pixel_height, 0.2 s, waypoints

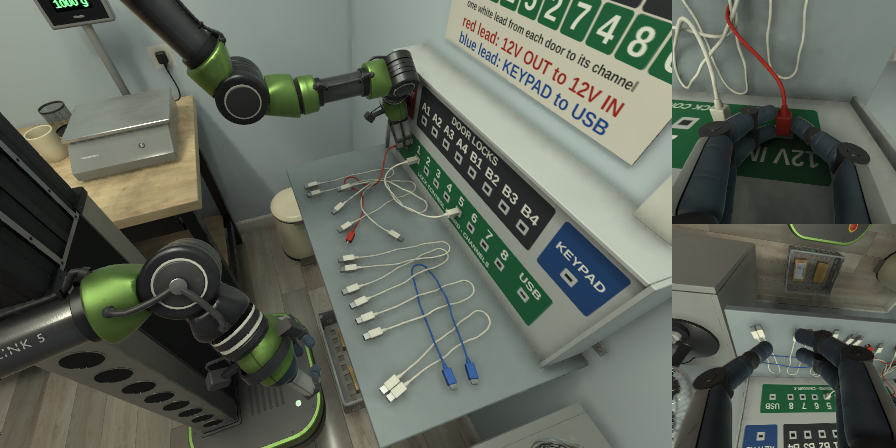R -67 491 153, 32 93 18, -50 0 87, 23, tips 0 -21 146, 12 20 147, -12 20 147. L 155 559 770, 22 98 -3, -24 9 97, 14, tips 0 16 145, 12 -16 146, -12 -15 147. Base. Camera 657, -4 76 64, 100 5 0

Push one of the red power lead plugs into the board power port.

R306357166500500500501t500500500i500500500m500500500 L392136123499490479505t500502499i500497499m500497499 B500500500
